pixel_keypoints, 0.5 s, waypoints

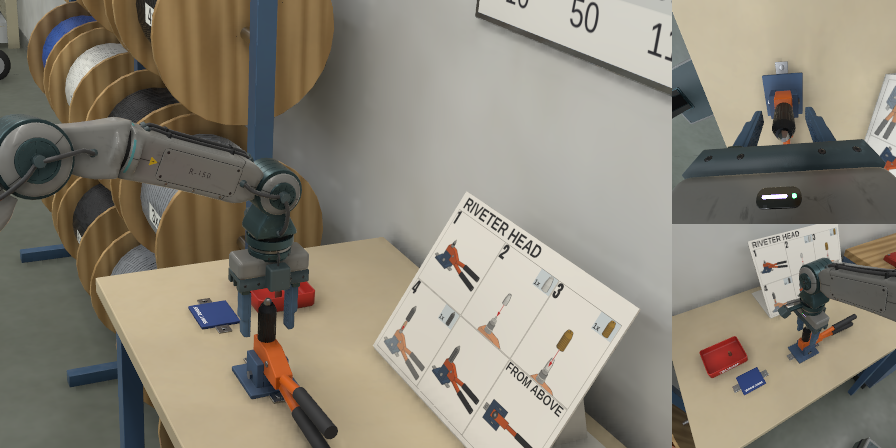R -105 151 1520, -5 92 40, 90 -13 42, 60. Camera 1703, 6 -91 -40

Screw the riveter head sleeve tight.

R431466476404584476454572477
